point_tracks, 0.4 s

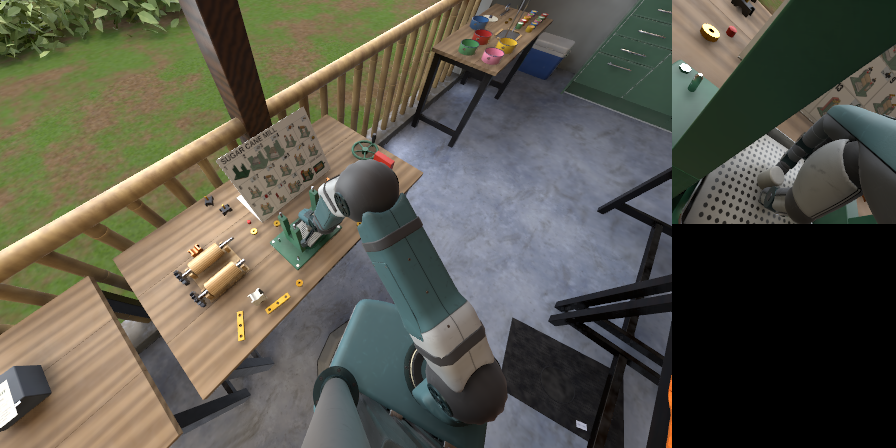R -105 14 933, 4 44 90, -60 -71 38, 6, tips 15 32 124, 16 62 125, 7 45 65. Base. Head 26 61. Camera 1626, 0 -49 -87
0: (304.2, 211.9, 0.825)
1: (310.8, 228.7, 0.928)
2: (307.2, 224.0, 0.938)
3: (0.015, 0.032, 0.124)
4: (0.016, 0.062, 0.125)
5: (0.007, 0.045, 0.065)
base: (0.000, 0.000, 0.000)
head: (0.454, 1.059)

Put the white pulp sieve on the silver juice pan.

0: (304.2, 212.0, 0.826)
1: (312.0, 230.4, 0.925)
2: (306.0, 222.6, 0.941)
3: (0.015, 0.018, 0.124)
4: (0.015, 0.071, 0.125)
5: (0.006, 0.044, 0.074)
